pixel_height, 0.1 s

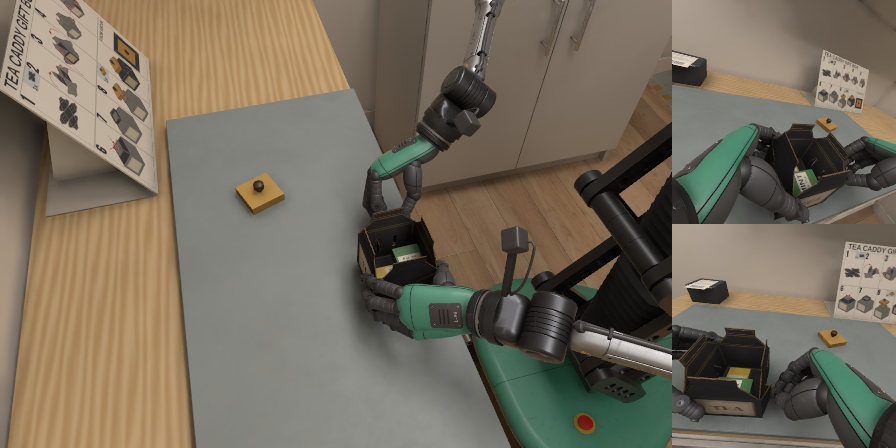R 76 681 561, -1 86 -50, -100 0 2, 0, tips 25 43 122, 21 57 126, 4 58 126, -12 59 122, -27 60 110. L 84 668 454, -20 56 80, 97 0 24, 92, tips 16 8 124, 21 -100 125, 5 -98 125, -12 -99 122, -28 -93 108. Base. Camera 742, -1 77 63, 100 2 0

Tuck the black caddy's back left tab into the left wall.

R390223060501474500501t502498501i500501500m500500500r500499500l500500500 L404275069500501499486t498484503i499511502m500510501r500503501l500500500 B500500500
